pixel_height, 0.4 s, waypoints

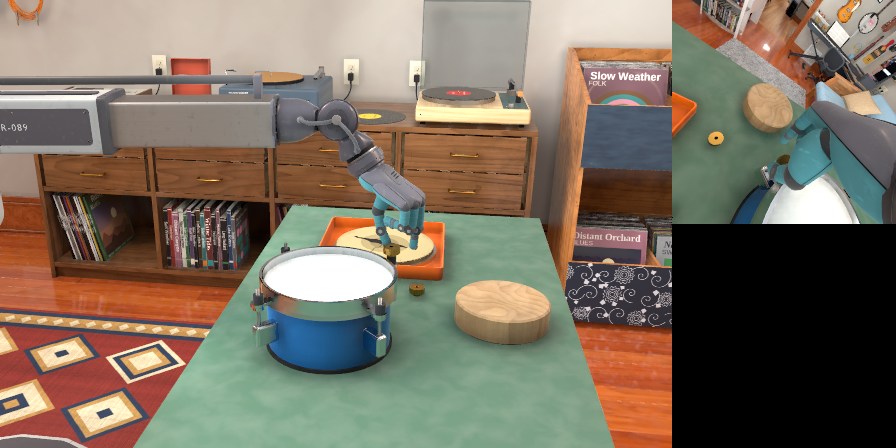R 111 449 1128, -1 100 0, 93 1 -36, 16, tips 15 22 122, 15 70 123, 7 36 86, -8 31 78, -18 32 70. Base. Camera 592, 0 35 94, 100 0 0

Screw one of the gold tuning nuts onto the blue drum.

R383243143500500500497t501503500i500500500m500500499r500500500l500500500 B500500500
